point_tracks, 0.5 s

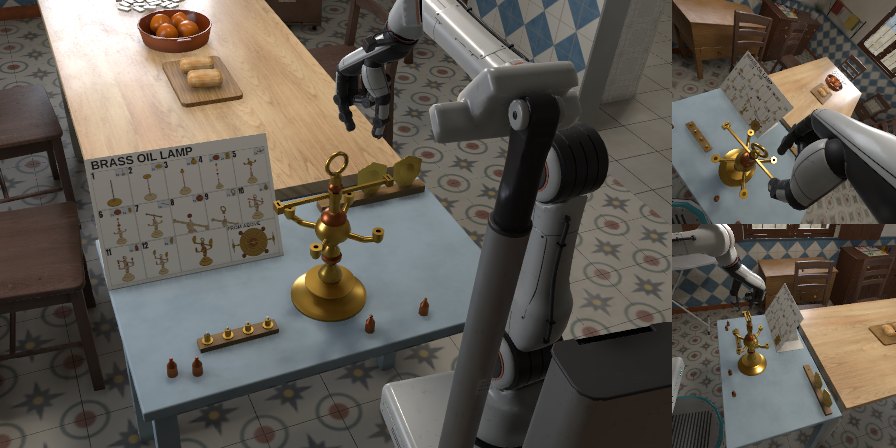R 57 -195 1501, 6 87 49, -66 -33 67, 25, tips 21 34 176, 30 100 178, 2 61 104, -15 57 94, -30 56 84. Camera 1975, 5 -79 -62
0: (361.6, 64.1, 1.442)
1: (372.3, 126.4, 1.485)
2: (356.4, 120.8, 1.516)
3: (0.021, 0.034, 0.176)
4: (0.030, 0.100, 0.178)
5: (0.002, 0.061, 0.104)
6: (-0.015, 0.057, 0.094)
7: (-0.030, 0.056, 0.084)

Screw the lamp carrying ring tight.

0: (345.4, 59.8, 1.444)
1: (350.3, 123.9, 1.478)
2: (342.0, 117.2, 1.516)
4: (0.029, 0.099, 0.178)
5: (0.002, 0.062, 0.105)
6: (-0.015, 0.057, 0.093)
